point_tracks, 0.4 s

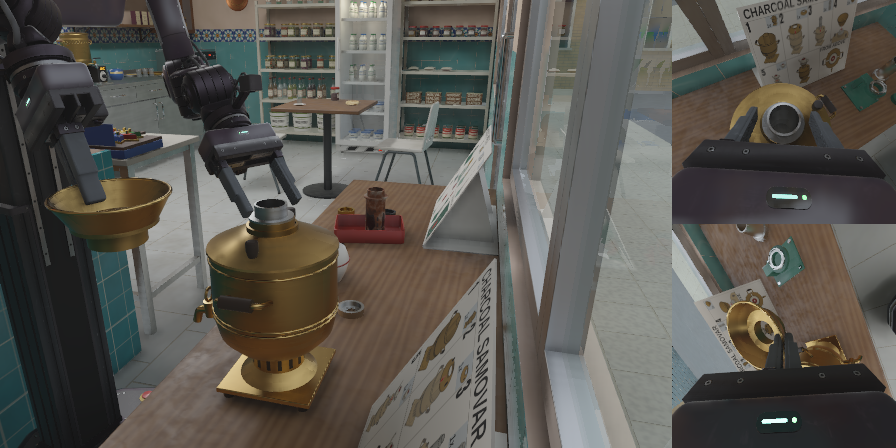R -258 -32 534, 37 93 -1, -65 27 71, 3. L -95 -33 733, 49 83 -26, -74 24 -63, 74. Base. Camera 522, 0 -94 -34
0: (47.7, 87.1, 0.536)
1: (92.7, 189.2, 0.526)
2: (86.2, 196.0, 0.543)
10: (233.0, 134.5, 0.764)
11: (241.1, 207.3, 0.703)
12: (295.1, 193.6, 0.763)
base: (0.000, 0.000, 0.000)

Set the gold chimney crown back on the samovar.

0: (52.0, 85.8, 0.540)
1: (97.5, 187.3, 0.532)
2: (91.3, 193.4, 0.547)
10: (232.4, 129.8, 0.761)
11: (240.4, 202.4, 0.700)
12: (294.7, 189.1, 0.760)
